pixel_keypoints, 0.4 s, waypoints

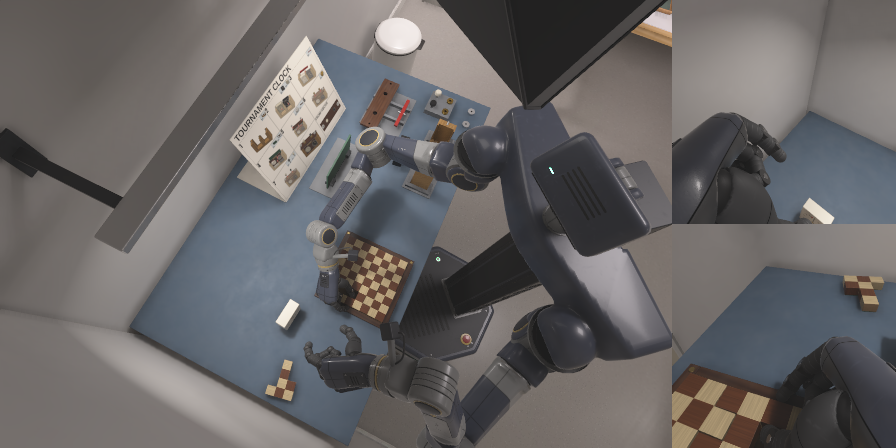R 36 229 1175, 53 50 68, -41 86 -31, 15, tips 16 25 125, 16 64 125, 6 45 63, -10 43 56, -22 42 51. L -17 224 777, -29 -28 91, 90 -40 17, 39, tips 15 -10 124, 16 -83 125, 6 -44 74, -10 -40 66, -22 -40 59. Base. Camera 1208, 2 -34 -94

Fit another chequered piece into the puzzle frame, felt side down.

R489588484515603487509623484t499498500i499508501m500499509r500497506l501497507 L510727500505658501476680499t500500500i500500500m500500500r500500500l501500500 B500500500
